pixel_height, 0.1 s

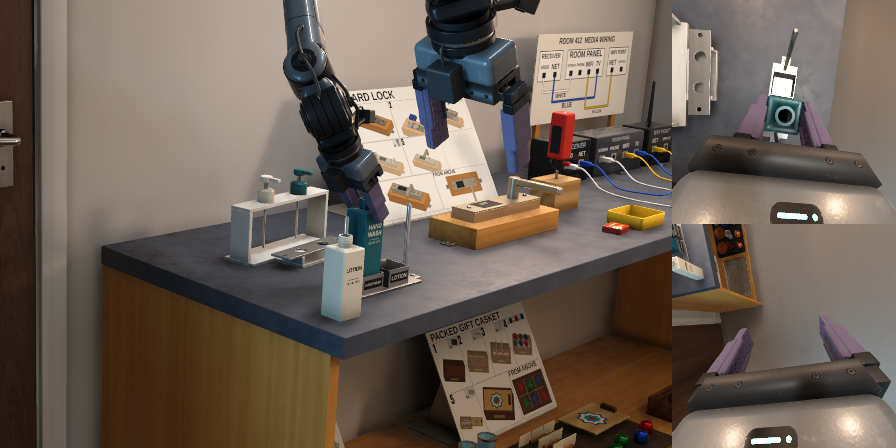R 161 202 1168, 23 90 37, 75 8 -66, 94. L 80 437 1828, 38 83 41, 72 0 -69, 45. Camera 580, 1 25 97, 100 -6 0

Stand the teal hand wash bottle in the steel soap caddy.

R476144378500500500500 L367216131500500500490
